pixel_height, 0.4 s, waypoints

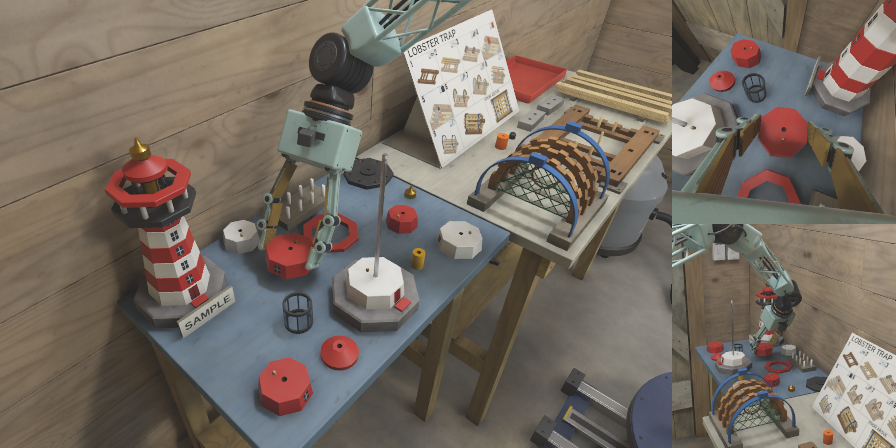R -84 601 653, -28 83 -48, -87 -1 49, 90. Camera 664, 0 64 77, 100 0 0

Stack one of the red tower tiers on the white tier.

R304185213500448499478
